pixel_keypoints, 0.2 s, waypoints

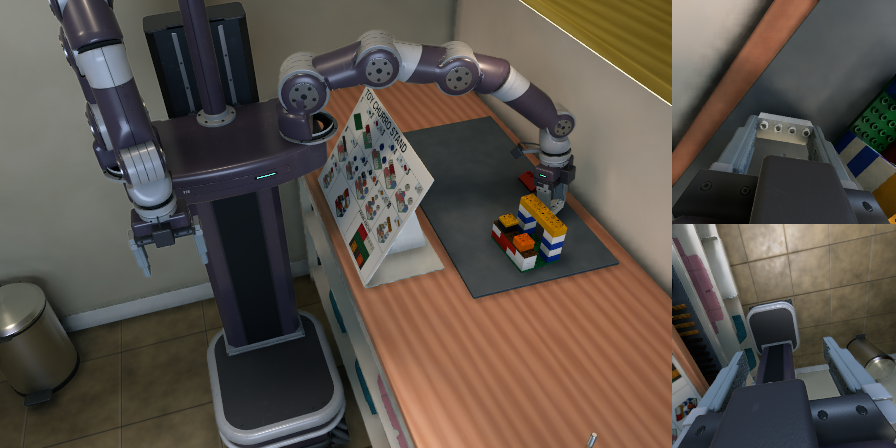R -297 69 1083, 6 75 66, -96 22 -17, 94. L 522 -47 1418, 16 80 57, -71 50 -50, 62. Base. Camera 975, -6 -75 -66

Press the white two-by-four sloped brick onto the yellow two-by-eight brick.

R323480500 L718386473709463475723440475 B500500500
